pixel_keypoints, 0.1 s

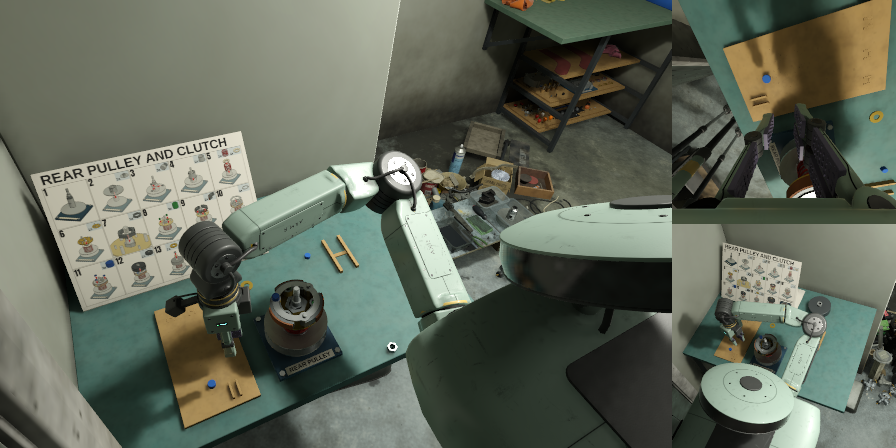R -195 212 815, -6 70 71, -20 -70 68, 26. Base. Camera 1699, 7 -70 -71

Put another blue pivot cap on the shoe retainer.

R372649506381719505381685505
